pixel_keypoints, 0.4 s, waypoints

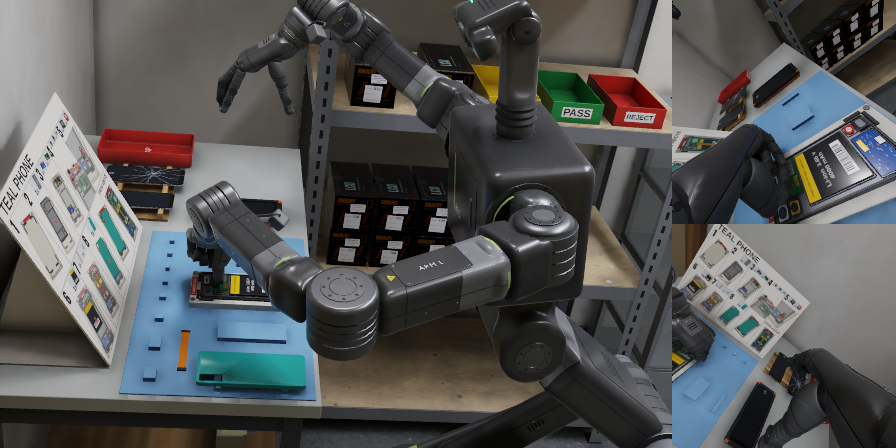R -143 -211 1656, -10 87 48, -99 -3 -15, 96, tips 15 -12 123, 21 106 124, 4 106 125, -13 107 122, -28 104 102. L -204 95 1585, -11 87 49, 14 50 -86, 0, tips 17 -39 106, 19 -53 107, 6 -44 74, -10 -40 66, -22 -39 60. Base. Camera 886, 11 -87 -48

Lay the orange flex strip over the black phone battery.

R424228500 L383486491381583489379570494t501509501i498489501m500500500r500500500l500500500 B500500500
